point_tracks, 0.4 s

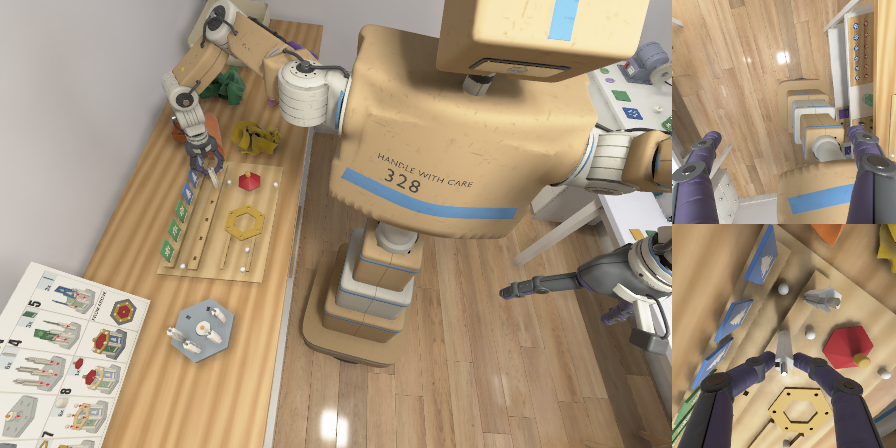R -413 -178 1062, -9 50 86, 89 -34 29, 15, tips 0 -16 147, 0 16 147. L 328 119 471, -8 50 86, -97 -24 4, 126, tips 0 75 146, 0 -74 147. Base. Camera 972, 8 -50 -86
0: (199.8, 143.3, 0.958)
1: (204.6, 170.8, 1.057)
2: (215.1, 167.7, 1.067)
3: (0.000, -0.016, 0.147)
4: (0.000, 0.016, 0.147)
10: (630.8, 275.3, 0.368)
11: (509.4, 291.9, 0.475)
12: (609.0, 316.9, 0.468)
13: (0.000, 0.075, 0.146)
14: (0.000, -0.074, 0.147)
base: (0.000, 0.000, 0.000)

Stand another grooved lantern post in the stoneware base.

0: (199.3, 142.0, 0.953)
1: (206.4, 169.1, 1.054)
2: (212.5, 167.3, 1.059)
3: (0.000, -0.002, 0.140)
4: (0.000, -0.006, 0.137)
10: (630.8, 275.2, 0.368)
11: (509.4, 291.8, 0.475)
12: (609.1, 316.8, 0.468)
